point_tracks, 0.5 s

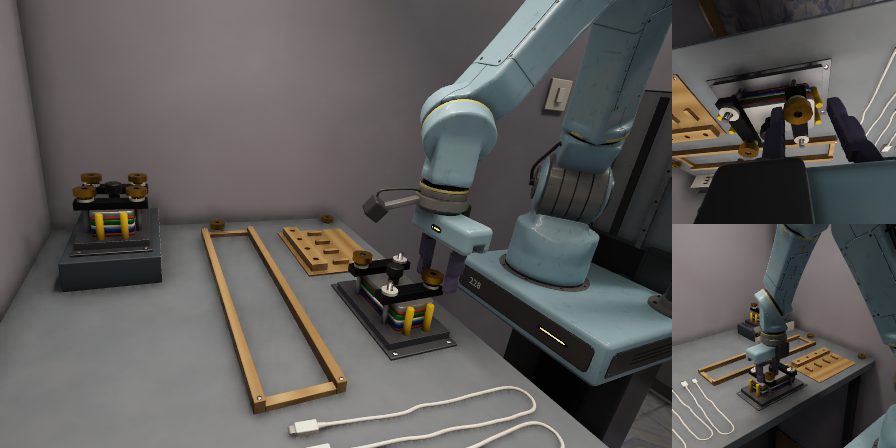R 128 60 547, -11 93 35, 44 36 -82, 43. Camera 318, 11 -93 -34
0: (443.5, 183.4, 0.505)
1: (412.3, 256.2, 0.573)
2: (440.9, 276.3, 0.521)

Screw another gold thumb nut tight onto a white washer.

0: (435.8, 182.8, 0.501)
1: (397.0, 259.4, 0.555)
2: (441.0, 272.4, 0.531)
